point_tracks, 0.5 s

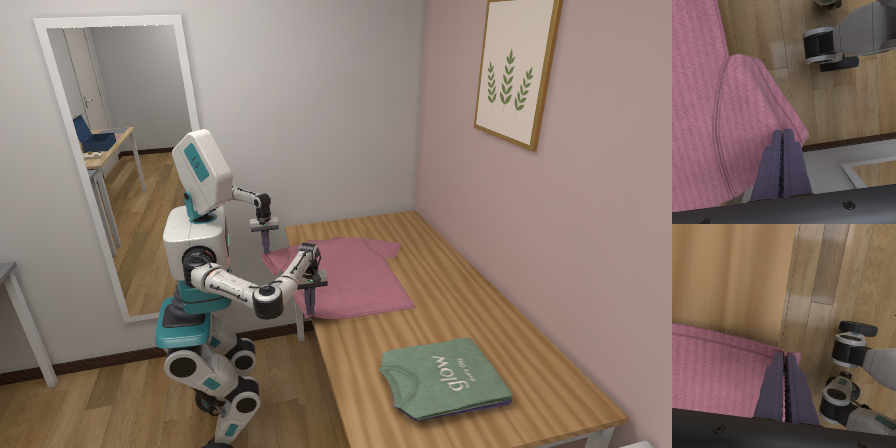R -99 333 1637, 0 91 42, -97 10 -21, 4. L -335 129 2059, 0 91 42, -97 10 -21, 1. Base. Camera 1050, -3 -90 -43
0: (308.4, 283.4, 1.586)
1: (312.3, 309.4, 1.640)
2: (306.1, 310.3, 1.635)
10: (263.7, 227.3, 2.008)
11: (263.3, 250.0, 2.056)
12: (267.8, 249.5, 2.061)
base: (0.000, 0.000, 0.000)

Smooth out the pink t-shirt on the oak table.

0: (315.3, 282.4, 1.591)
1: (314.2, 309.1, 1.641)
2: (307.8, 309.2, 1.634)
10: (273.3, 217.0, 1.997)
11: (269.8, 240.0, 2.043)
12: (274.4, 239.9, 2.048)
